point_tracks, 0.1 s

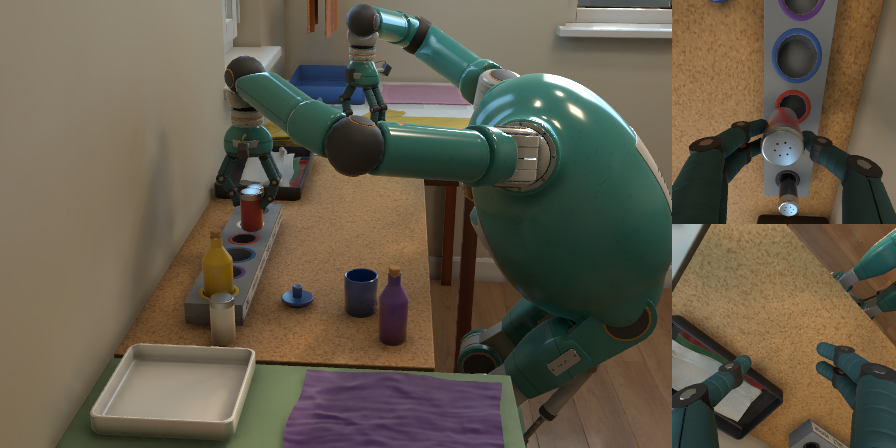R 59 -235 1958, 0 93 37, 65 29 -71, 71, tips 0 -45 146, 12 43 147, -12 43 147. L -162 -47 1593, 0 93 37, -100 -3 7, 33, tips 0 26 145, 12 -25 146, -12 -25 146. Base. Camera 663, 0 -93 -37
0: (361.1, 70.6, 1.913)
1: (347.4, 118.0, 1.990)
2: (373.7, 125.9, 1.925)
3: (0.000, -0.045, 0.146)
4: (0.012, 0.043, 0.147)
5: (-0.012, 0.043, 0.147)
10: (247.0, 136.7, 1.548)
11: (235.6, 197.6, 1.595)
12: (263.4, 198.3, 1.591)
13: (0.000, 0.026, 0.145)
14: (0.012, -0.025, 0.146)
15: (-0.012, -0.025, 0.146)
base: (0.000, 0.000, 0.000)

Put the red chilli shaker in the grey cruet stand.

0: (361.1, 70.4, 1.912)
1: (347.5, 117.8, 1.990)
2: (373.7, 125.7, 1.925)
5: (-0.012, 0.044, 0.147)
10: (239.9, 141.0, 1.539)
11: (232.1, 202.2, 1.585)
12: (252.2, 202.9, 1.582)
13: (0.000, 0.008, 0.138)
14: (0.012, -0.009, 0.141)
15: (-0.012, -0.010, 0.142)
